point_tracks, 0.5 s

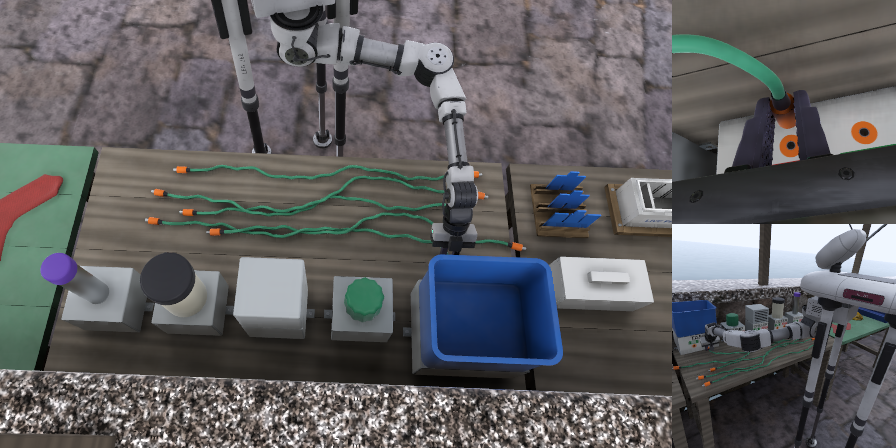R 308 108 1365, -3 80 60, 100 3 0, 18. Base. Camera 2139, 2 -40 -92
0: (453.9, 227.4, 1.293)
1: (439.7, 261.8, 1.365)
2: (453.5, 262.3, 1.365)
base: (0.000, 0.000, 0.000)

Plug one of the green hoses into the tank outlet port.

0: (452.4, 238.0, 1.274)
1: (441.3, 272.5, 1.345)
2: (448.7, 272.7, 1.345)
